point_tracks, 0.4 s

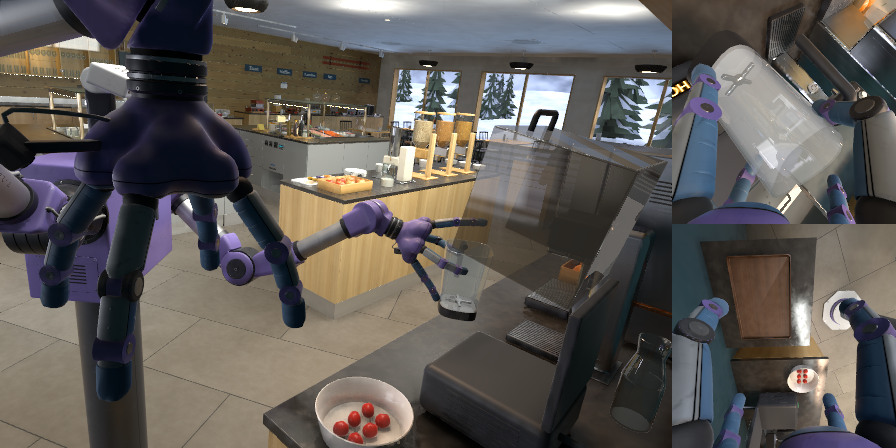R -148 70 401, -8 95 29, 2 -29 96, 195, tips 0 -110 179, 109 0 179, 0 109 179, -109 0 179. L 332 99 1181, 89 45 -2, 17 -28 95, 108, tips 0 66 179, 125 0 174, 1 -62 179, -121 0 175. Camera 700, 8 -95 -29
0: (169.9, 170.4, 0.366)
1: (114.9, 372.1, 0.298)
2: (208.6, 256.6, 0.504)
3: (0.000, -0.110, 0.179)
4: (0.109, 0.000, 0.179)
5: (0.000, 0.109, 0.179)
6: (-0.109, 0.000, 0.179)
10: (417.9, 239.7, 1.184)
11: (455.6, 251.5, 1.241)
12: (460.4, 268.5, 1.120)
13: (0.000, 0.066, 0.179)
14: (0.125, 0.000, 0.174)
15: (0.001, -0.062, 0.179)
16: (-0.121, 0.000, 0.175)

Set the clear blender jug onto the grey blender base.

0: (169.5, 170.2, 0.366)
1: (114.6, 371.9, 0.298)
2: (208.4, 256.5, 0.504)
10: (427.5, 239.2, 1.118)
11: (473.4, 257.3, 1.136)
12: (465.9, 271.7, 1.037)
13: (0.000, 0.041, 0.173)
14: (0.130, 0.000, 0.170)
15: (-0.003, -0.025, 0.168)
16: (-0.121, 0.000, 0.176)
